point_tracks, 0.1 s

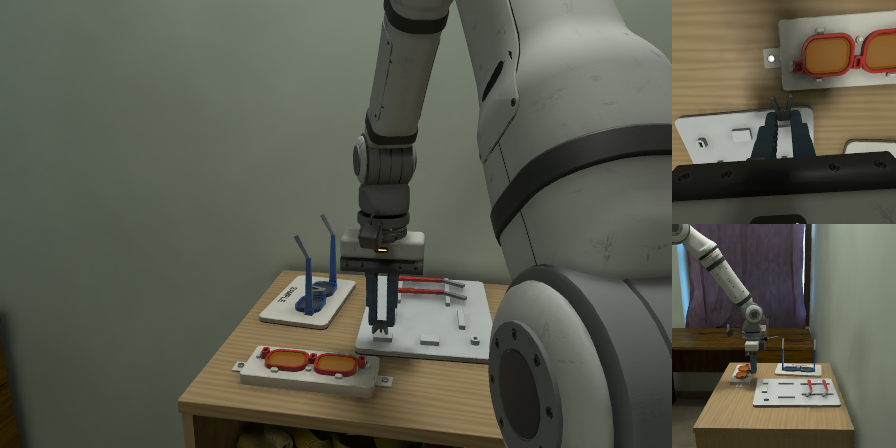R 65 130 787, 1 96 27, -98 -4 17, 14. Base. Camera 1310, 0 -96 -27
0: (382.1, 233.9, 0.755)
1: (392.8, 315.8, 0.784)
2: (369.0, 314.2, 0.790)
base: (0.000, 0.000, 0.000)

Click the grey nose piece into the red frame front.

0: (336.3, 237.7, 0.740)
1: (343.4, 320.8, 0.771)
2: (329.2, 319.6, 0.774)
